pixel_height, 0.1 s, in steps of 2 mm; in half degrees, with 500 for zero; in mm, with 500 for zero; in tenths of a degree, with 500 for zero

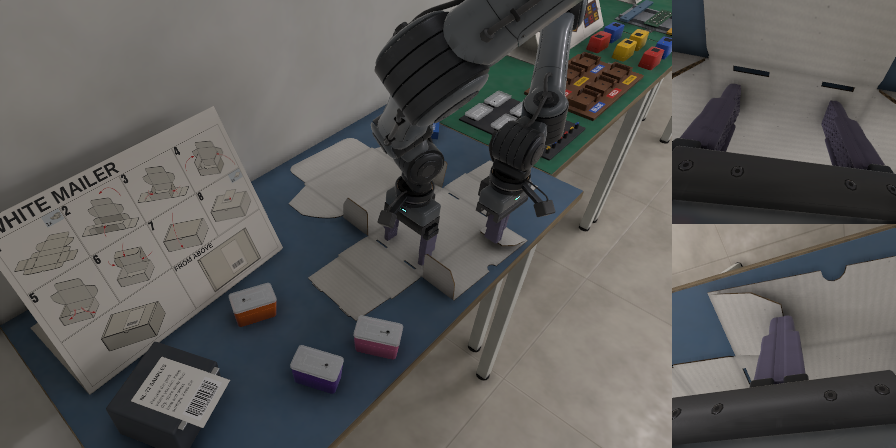R 309 732 757, 0 100 0, -75 0 -66, 0. L 140 748 744, 0 100 0, -66 0 75, 80. Base. Camera 1563, 0 68 73, 100 0 0

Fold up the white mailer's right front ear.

R492236411500500500500 L406248401500500500501 B500500500
